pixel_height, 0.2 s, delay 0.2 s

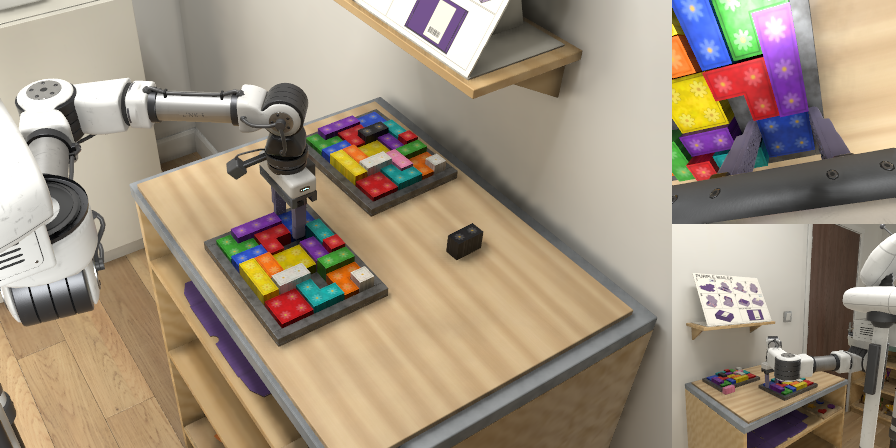R -79 909 1061, -1 100 0, -53 0 85, 54. Base. Camera 953, 0 65 76, 100 0 0

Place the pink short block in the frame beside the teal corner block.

R288219044500500500515 B500500500
